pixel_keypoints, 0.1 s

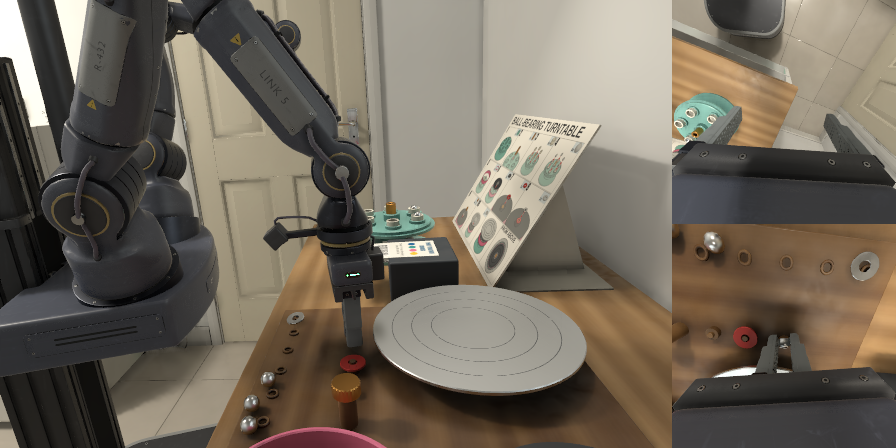R 23 145 568, 8 96 28, -10 -27 96, 16. L -100 -238 1083, 8 96 28, -20 -26 95, 110. Base. Camera 329, -8 -96 -28

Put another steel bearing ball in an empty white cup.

R509494509518626522515615495 L455287500457359500463362500 B500500500
